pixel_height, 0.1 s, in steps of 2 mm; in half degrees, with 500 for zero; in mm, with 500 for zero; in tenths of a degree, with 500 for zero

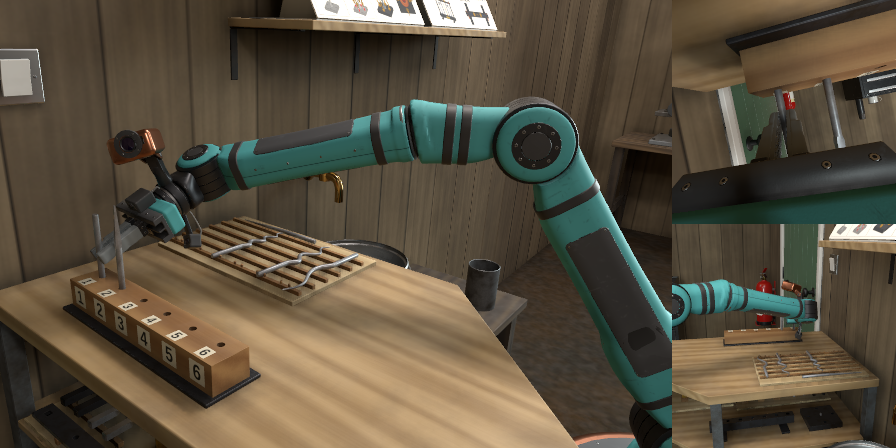R -351 343 800, -58 43 -69, 77 0 -64, 8. Base. Camera 1282, 1 33 94, 100 -4 0

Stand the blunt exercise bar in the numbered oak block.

R103257466500500500492 B500500500
